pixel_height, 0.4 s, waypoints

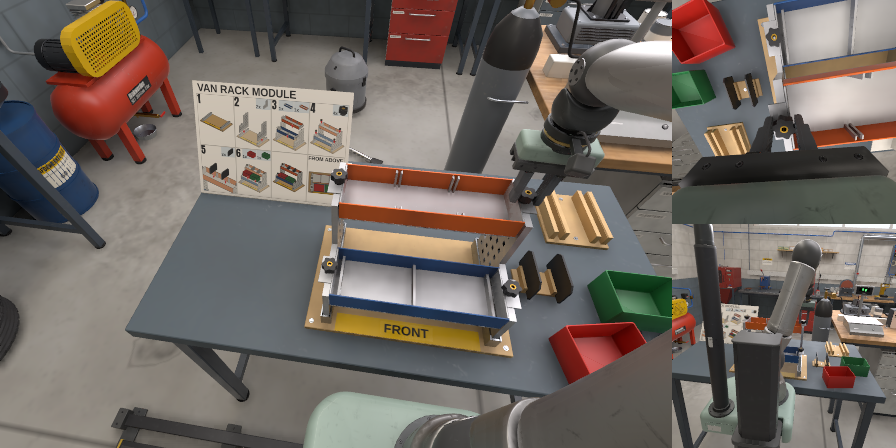R 341 427 407, 0 100 0, -98 0 21, 29. Base. Camera 681, 0 78 63, 100 0 0

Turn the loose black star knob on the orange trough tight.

R526194254500594500471 B500500500
